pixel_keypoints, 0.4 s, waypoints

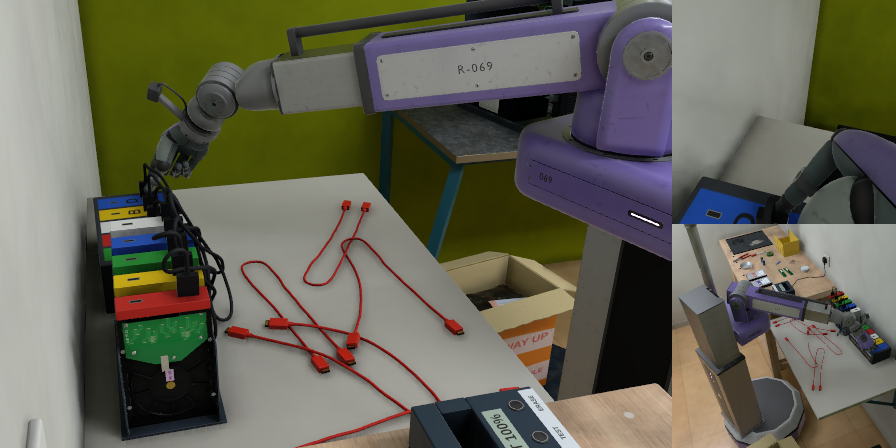R -308 -65 1283, -50 86 12, -24 -27 93, 0, tips 15 39 122, 17 56 121, 7 32 70, -8 28 65, -17 31 56. Base. Camera 604, 2 -90 -43

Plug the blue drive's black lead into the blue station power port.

R351350502315444501315440501t507537478i506469484m500500501r500500498l500500501 B500500500
